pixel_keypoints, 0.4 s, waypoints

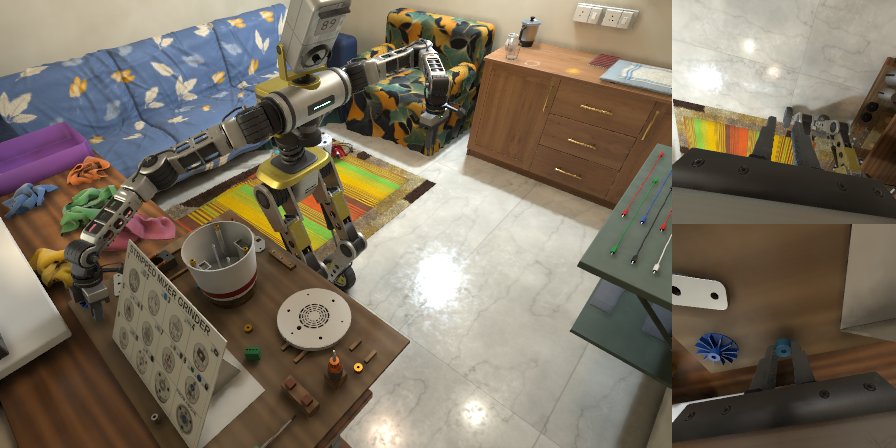R -664 251 1084, -14 85 51, 73 44 -52, 20. L 337 -288 1386, 4 75 66, -68 50 -53, 23. Base. Camera 927, -3 -75 -67

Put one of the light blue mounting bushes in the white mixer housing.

R224520399234578397238582408 L597331500
